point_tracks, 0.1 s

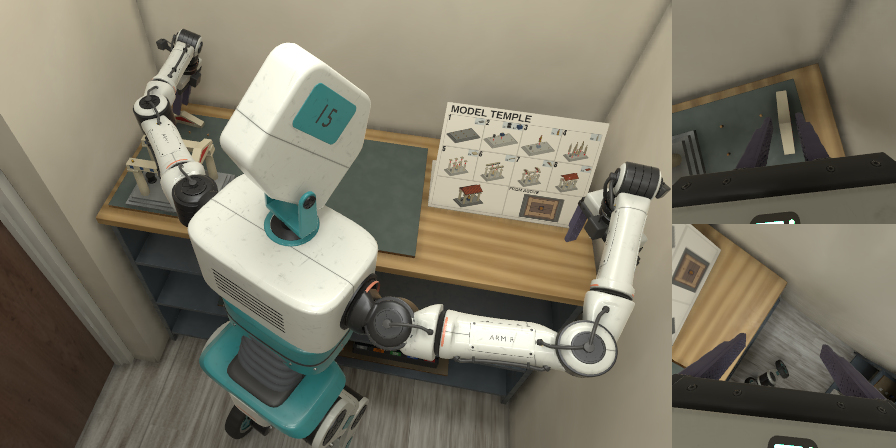R 532 81 1099, 7 59 81, 26 77 -59, 128. L -493 -375 1654, -33 49 81, 32 -75 58, 40. Base. Camera 2030, 2 -61 -79
0: (607.5, 228.3, 1.002)
1: (569.6, 233.9, 1.142)
2: (607.5, 291.1, 1.055)
10: (183.1, 77.7, 1.557)
11: (184.1, 99.0, 1.671)
12: (174.9, 110.6, 1.636)
base: (0.000, 0.000, 0.000)

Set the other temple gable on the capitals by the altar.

0: (607.5, 228.4, 1.002)
1: (569.5, 234.0, 1.142)
2: (607.5, 291.2, 1.056)
10: (183.6, 78.7, 1.561)
11: (184.7, 99.9, 1.675)
12: (175.5, 111.5, 1.640)
